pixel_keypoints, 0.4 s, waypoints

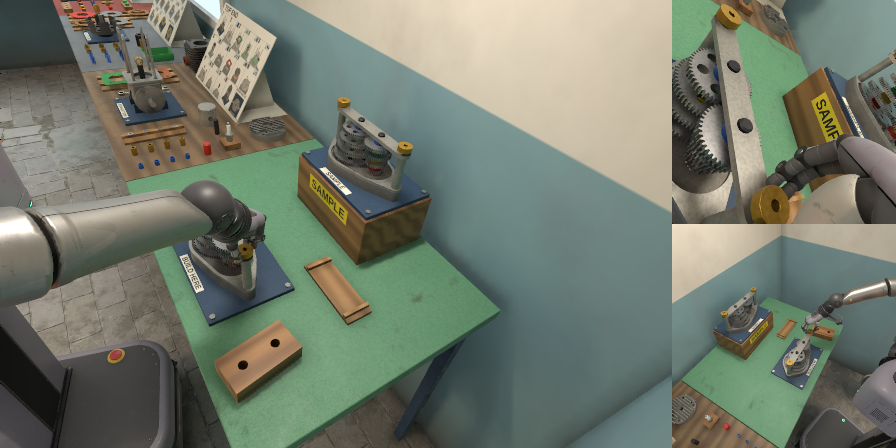R -161 45 669, -10 74 67, 32 -62 72, 28, tips 13 18 105, 20 58 105, 6 59 106, -8 36 47. Base. Camera 636, 10 -74 -67

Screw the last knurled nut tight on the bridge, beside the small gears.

R403458501401554496416522505t500497500i500505500m500504500r500498506 B500500499
